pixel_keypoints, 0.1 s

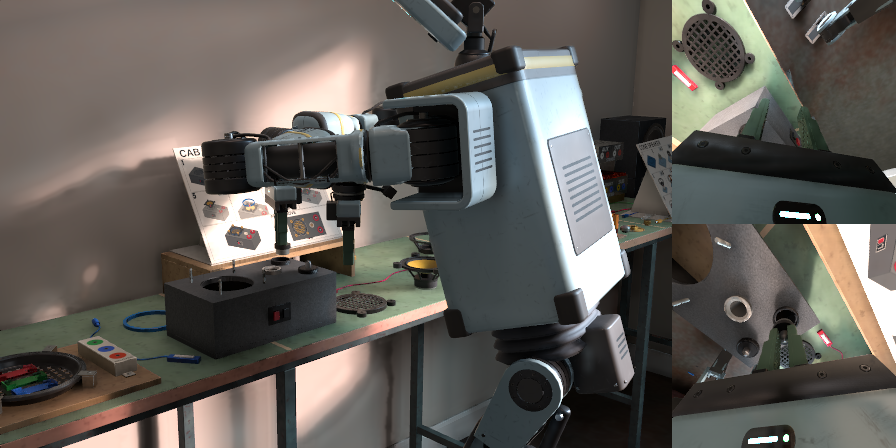R -120 32 1742, 1 98 20, -28 -19 94, 12. L 25 65 1631, 0 98 22, -1 22 -98, 41. Base. Camera 576, 0 -98 -22

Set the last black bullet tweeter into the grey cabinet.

R442444501444525505442522498 L512461500 B500500500
